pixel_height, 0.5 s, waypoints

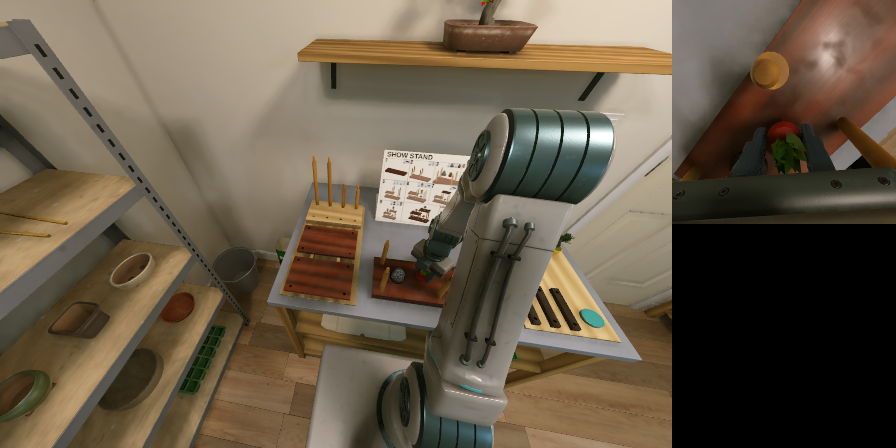R 288 651 388, 3 100 2, 59 0 -81, 37. Base. Camera 721, 0 73 69, 100 0 0

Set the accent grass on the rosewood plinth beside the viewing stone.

R421276054500500500498 B500500500
